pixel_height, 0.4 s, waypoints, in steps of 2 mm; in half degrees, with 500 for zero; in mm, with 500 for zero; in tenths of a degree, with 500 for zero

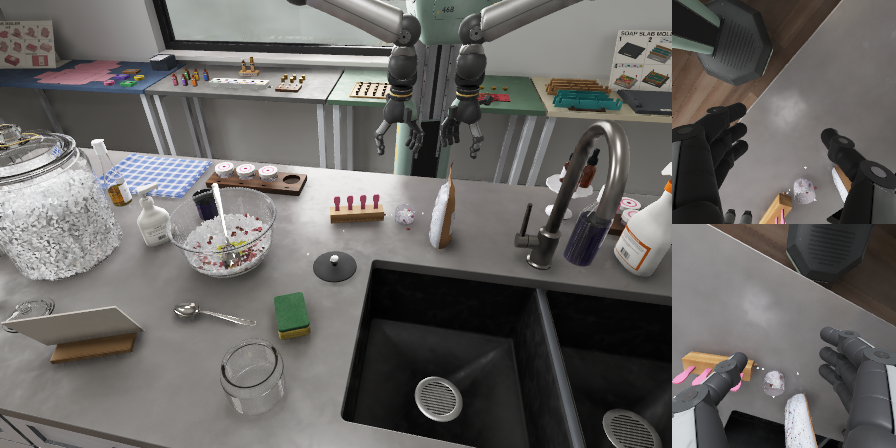R 162 540 1046, 0 100 0, 95 0 31, 78, tips 0 -50 145, 23 46 147, 0 46 147, -23 47 147. L 353 549 1059, 6 100 0, 43 -3 -90, 80, tips 0 50 145, 23 -48 147, 0 -48 147, -23 -48 147. Base. Camera 1597, -2 62 79, 100 3 0

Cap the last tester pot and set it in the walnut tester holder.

R396146529500500500501t500500500i500500500m500500500r500500500 L461145524500500500499t500500500i500500500m500500499r500500500 B497576527
